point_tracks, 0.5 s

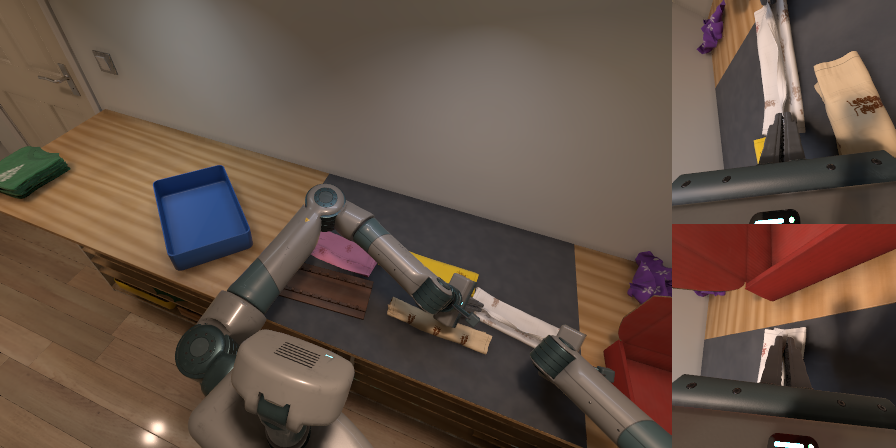R 603 330 928, 61 22 76, -41 91 6, 6. L 397 231 1010, 67 26 69, -41 91 6, 3. Base. Camera 1820, 3 -67 -74
0: (562.3, 353.1, 0.837)
1: (570.5, 346.2, 0.928)
2: (565.9, 355.2, 0.929)
10: (457.4, 300.3, 0.927)
11: (474.3, 308.7, 1.011)
12: (477.8, 301.5, 1.010)
base: (0.000, 0.000, 0.000)

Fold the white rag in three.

0: (562.5, 353.6, 0.830)
1: (571.9, 344.3, 0.920)
2: (564.8, 358.3, 0.923)
10: (456.4, 300.3, 0.921)
11: (472.5, 311.1, 1.005)
12: (478.3, 299.1, 1.002)
